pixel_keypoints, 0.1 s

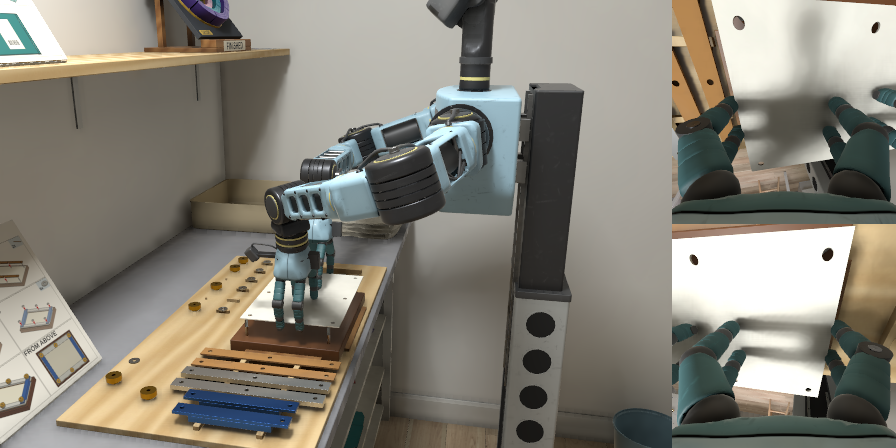R -43 114 1358, -3 99 13, 21 -12 97, 93, tips 19 -54 131, 19 55 131, -19 55 131, -19 -54 131. L -73 160 1202, 4 90 44, 21 -44 87, 91, tips 19 54 131, 19 -53 131, -19 -53 131, -19 55 131. Base. Camera 1403, 0 -96 -29

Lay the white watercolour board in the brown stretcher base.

R478498500470588505481574494t500499500i500484502m500482502r500500500 L454543506465604501451647512t500500500i500517502m500514502r500500501 B500500500
